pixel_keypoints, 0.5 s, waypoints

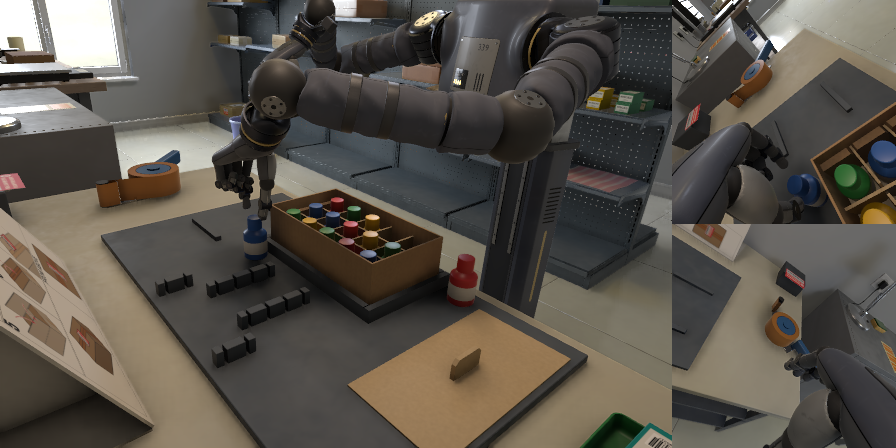R -132 -292 1119, -3 91 41, -91 15 -38, 96, tips 15 -12 123, 21 106 124, 4 106 125, -13 107 122, -28 104 102. L -130 -29 754, -3 91 41, 62 34 -71, 22, tips 15 -21 124, 15 -72 125, 6 -44 74, -10 -40 66, -21 -39 59. Base. Camera 386, 3 -91 -41

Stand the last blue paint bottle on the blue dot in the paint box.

R443234500 L415376508423491513413481503t500493500i500509500m499500500r499500500l501500500
